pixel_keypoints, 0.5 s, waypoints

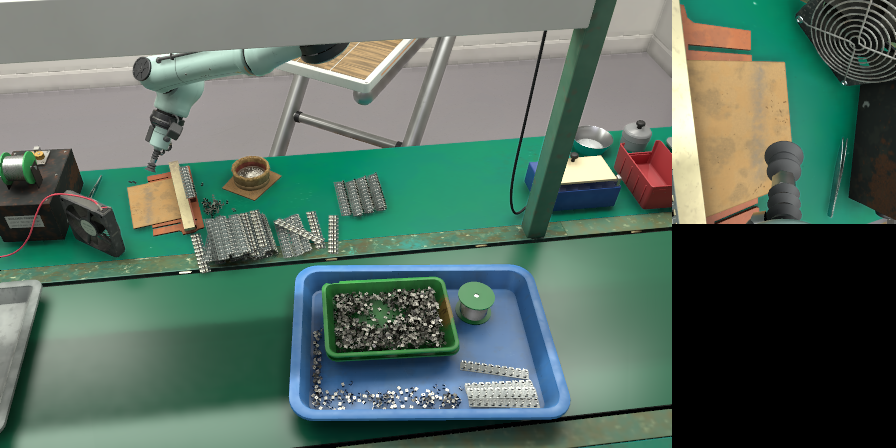R -400 -115 1388, -36 92 14, -71 -18 -68, 40. Camera 956, 0 -73 -69

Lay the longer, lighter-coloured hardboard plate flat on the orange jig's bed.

done
